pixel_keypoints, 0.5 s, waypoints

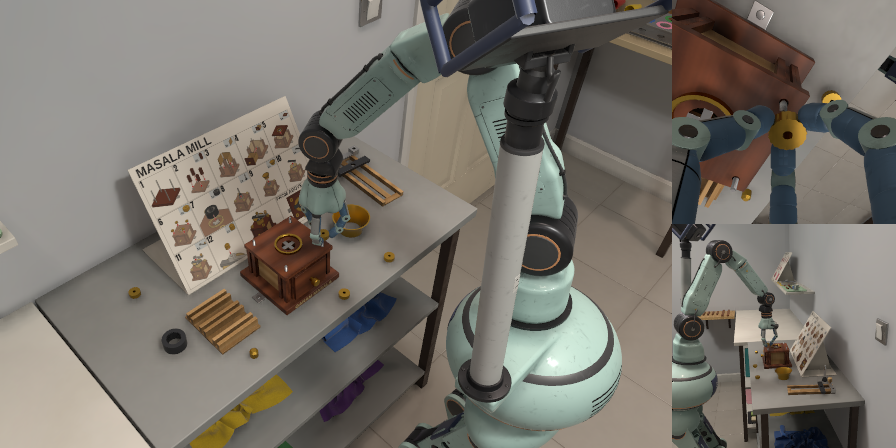R -29 20 1305, -2 72 69, 69 51 -51, 19, tips 0 -16 146, 16 10 147, -15 8 146. Base. Camera 1049, 2 -73 -68

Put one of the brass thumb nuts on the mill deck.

R486448500481508497489517503t500510496i486491492m514494493 B499500500
